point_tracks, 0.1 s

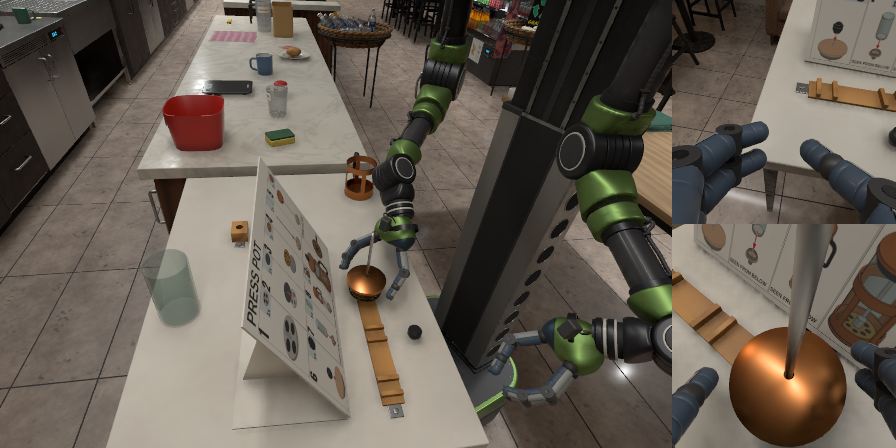R 69 115 808, -51 86 1, -79 -47 40, 102, tips 0 -59 146, 12 58 147, -12 62 147. L 271 248 599, -82 55 16, -25 -61 75, 24, tips 0 21 146, 12 -20 147, -12 -20 146. Base. Camera 642, 5 -78 -62
0: (396.0, 228.7, 0.807)
1: (391.3, 292.1, 0.784)
2: (344.6, 262.0, 0.832)
3: (0.000, -0.059, 0.146)
4: (0.012, 0.058, 0.147)
5: (-0.012, 0.062, 0.147)
10: (575.0, 341.3, 0.579)
11: (497.3, 366.2, 0.615)
12: (513.6, 391.5, 0.582)
13: (0.000, 0.021, 0.146)
14: (0.012, -0.020, 0.147)
15: (-0.012, -0.020, 0.146)
base: (0.000, 0.000, 0.000)

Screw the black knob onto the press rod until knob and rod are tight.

0: (395.9, 228.7, 0.807)
1: (391.3, 292.1, 0.783)
2: (344.6, 262.0, 0.832)
3: (0.000, -0.060, 0.146)
4: (0.012, 0.059, 0.146)
5: (-0.012, 0.059, 0.147)
10: (575.0, 341.3, 0.579)
11: (497.2, 366.2, 0.615)
12: (513.6, 391.6, 0.582)
